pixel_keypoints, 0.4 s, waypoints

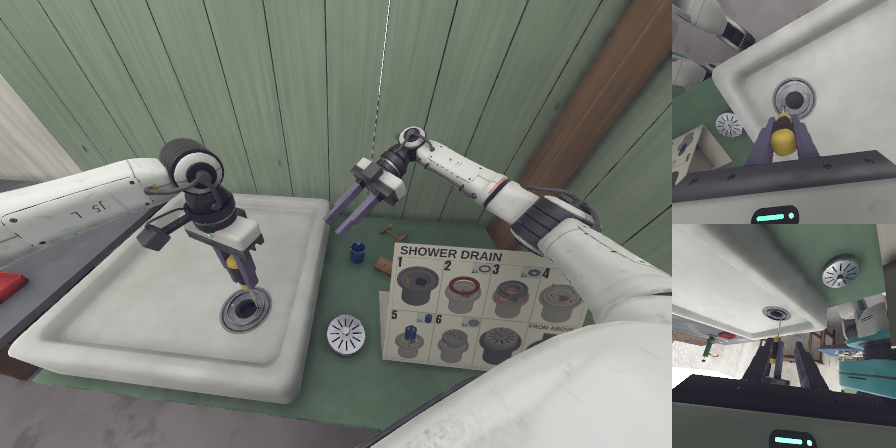R -2 1 523, -69 72 2, 58 57 -59, 40. L -193 115 473, 0 74 67, -91 -28 30, 29. Base. Head -25 42. Camera 623, 0 -74 -67

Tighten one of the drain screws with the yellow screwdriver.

R534444501491489501506511501 L388517489402577476413578506 B500500500 E501500
